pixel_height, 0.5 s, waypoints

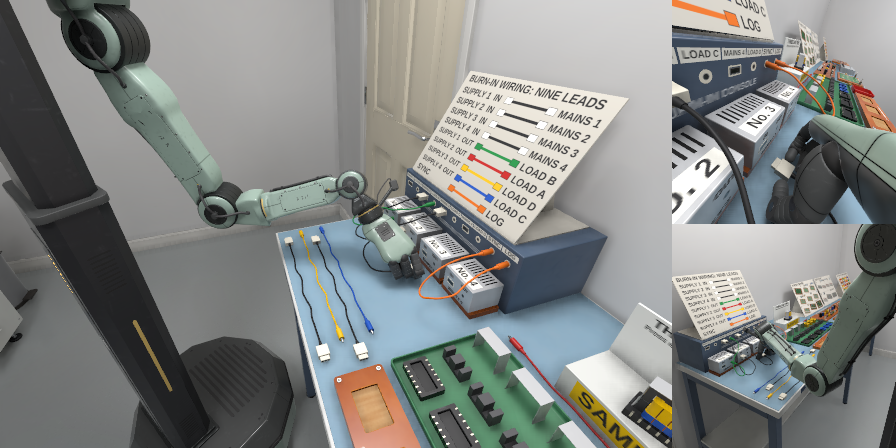R 165 547 646, 33 94 13, 37 0 -93, 17, tips 23 31 129, 23 82 130, 8 52 88, -13 49 78. Base. Camera 547, -2 53 85, 100 4 0

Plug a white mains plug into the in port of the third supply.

R405269000500510499501t500500500i500500500m500500501r500499501 B500500500
